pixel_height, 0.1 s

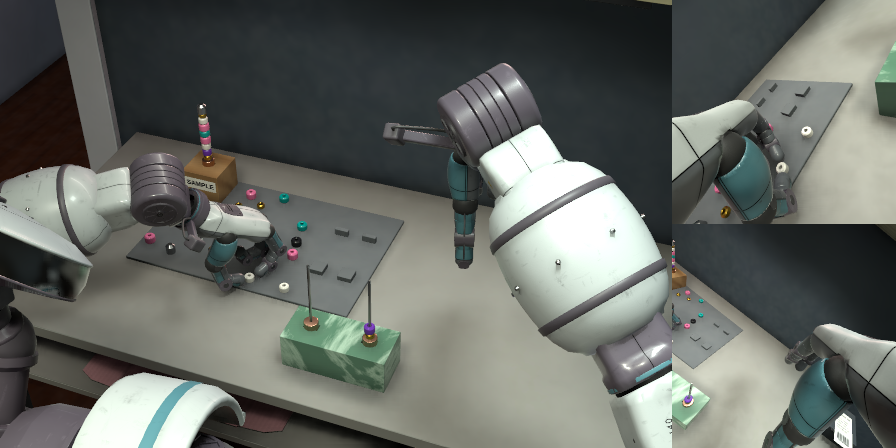R 151 765 991, 0 100 0, 26 0 96, 119, tips 21 -14 152, 30 130 154, 6 130 155. L -169 1066 1232, 2 100 1, -82 2 -57, 7, tips 24 -39 133, 26 -78 135, 9 -54 92. Base. Camera 1071, -2 61 79, 100 3 0

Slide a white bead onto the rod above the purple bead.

R473217306t500500500i500500500 L248279004500500500494t500496500i500504500m500500500
